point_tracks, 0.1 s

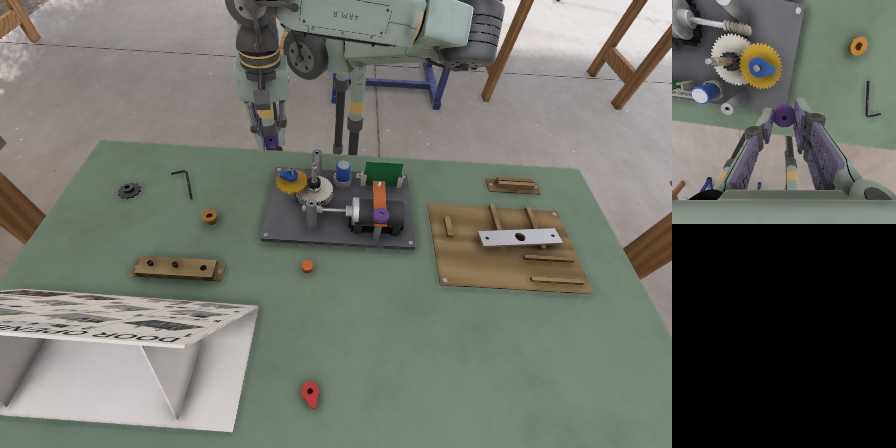R -127 -170 661, -5 60 80, -99 7 -11, 26. Base. Camera 1411, 4 -60 -80
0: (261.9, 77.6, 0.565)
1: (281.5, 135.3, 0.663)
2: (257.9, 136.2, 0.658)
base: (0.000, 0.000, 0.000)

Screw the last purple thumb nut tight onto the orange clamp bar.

0: (296.3, 74.7, 0.544)
1: (308.9, 133.0, 0.644)
2: (290.5, 137.4, 0.634)
